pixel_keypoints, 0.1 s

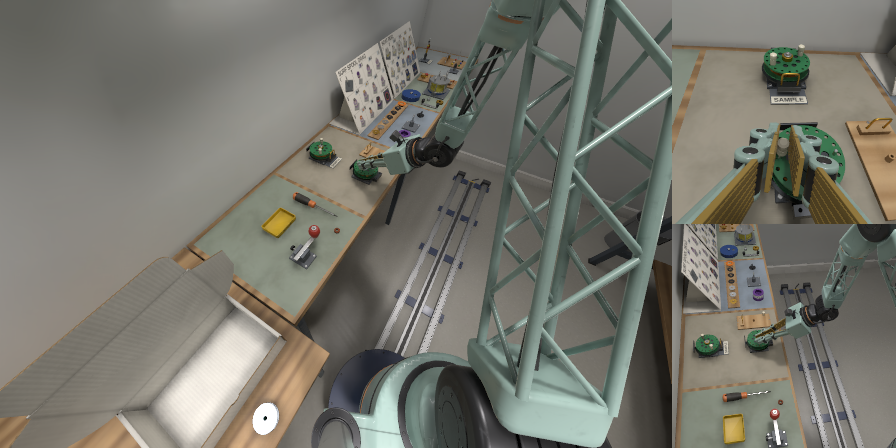R 114 -244 942, -56 -8 82, 69 -59 42, 13. Base. Camera 725, 0 -58 -82

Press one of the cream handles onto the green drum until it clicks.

R549403502526410505529408499 B500500500
